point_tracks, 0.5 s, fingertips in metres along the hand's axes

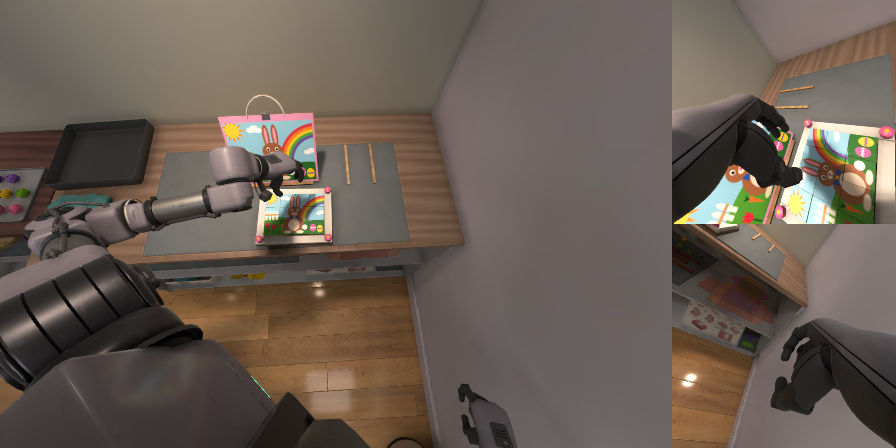R 314 452 610, 0 36 93, 17 -92 35, 13, tips 16 27 109, 23 66 109, 5 44 74, -11 40 66, -27 38 59. L -137 -114 724, 0 36 93, -69 68 -26, 56, tips 15 -11 125, 24 -83 125, 5 -83 125, -11 -40 66, -27 -38 59. Base. Head 41 69. Camera 828, 0 -36 -93
0: (490.6, 426.1, 0.498)
1: (462.2, 414.1, 0.605)
2: (462.0, 398.4, 0.616)
3 thumb: (0.016, 0.027, 0.109)
4 index: (0.023, 0.066, 0.109)
5 middle: (0.005, 0.044, 0.074)
6 ring: (-0.011, 0.040, 0.066)
7 little: (-0.027, 0.038, 0.059)
10: (279.6, 159.7, 0.612)
11: (278.5, 192.6, 0.714)
12: (297.7, 176.0, 0.734)
13 thumb: (0.015, -0.011, 0.125)
14 index: (0.024, -0.083, 0.125)
15 middle: (0.005, -0.083, 0.125)
16 ring: (-0.011, -0.040, 0.066)
17 little: (-0.027, -0.038, 0.059)
base: (0.000, 0.000, 0.000)
head: (0.720, 1.199)

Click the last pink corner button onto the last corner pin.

done
